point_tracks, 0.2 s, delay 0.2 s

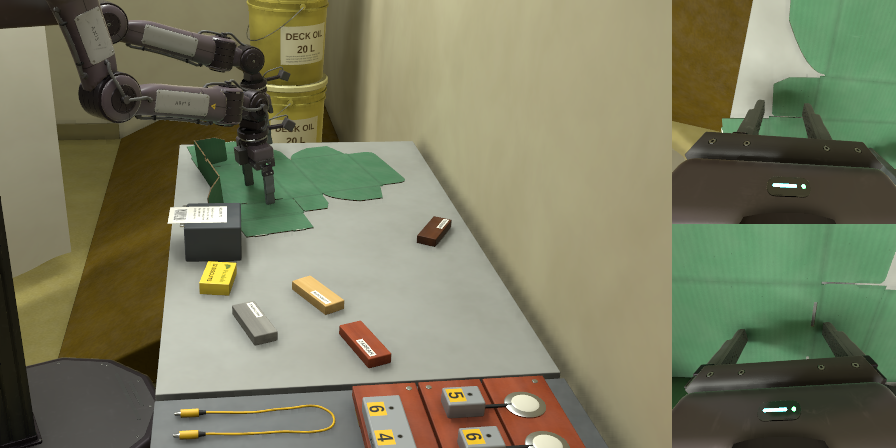R -178 -81 1939, 6 88 47, 48 39 -79, 110. L -187 -227 2178, 15 90 42, 37 34 -87, 55. Base. Camera 776, 3 -90 -43
0: (253.0, 140.5, 1.883)
1: (247.3, 178.6, 1.991)
2: (269.9, 198.6, 1.888)
10: (254.3, 91.8, 2.128)
11: (267.5, 139.6, 2.146)
12: (259.1, 132.5, 2.210)
base: (0.000, 0.000, 0.000)

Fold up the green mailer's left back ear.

0: (250.4, 147.4, 1.888)
1: (244.2, 185.3, 1.995)
2: (267.1, 205.4, 1.893)
10: (254.3, 93.3, 2.130)
11: (267.7, 141.0, 2.148)
12: (259.3, 133.8, 2.212)
